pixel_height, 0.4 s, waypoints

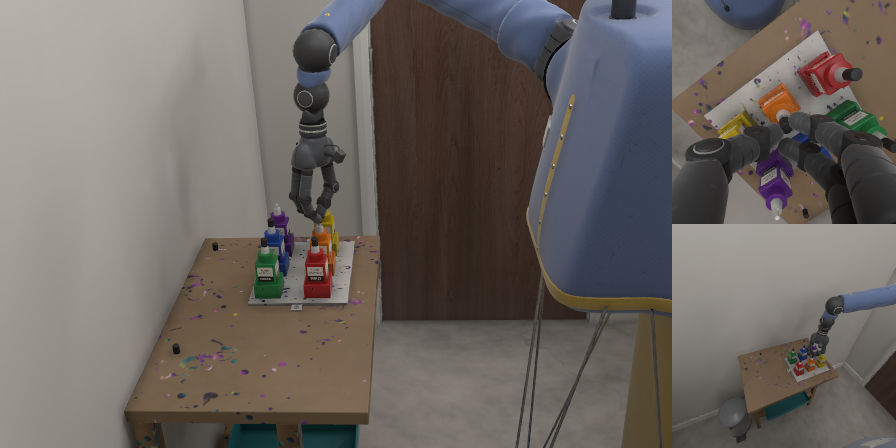R -93 788 1583, -3 100 -9, -69 -9 -72, 0, tips 0 -12 177, 15 14 179, -15 5 176. Base. Camera 946, -3 46 89, 100 6 0

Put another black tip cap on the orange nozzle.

R316213151500500500500t500507497i500489496m500500500 B500500500
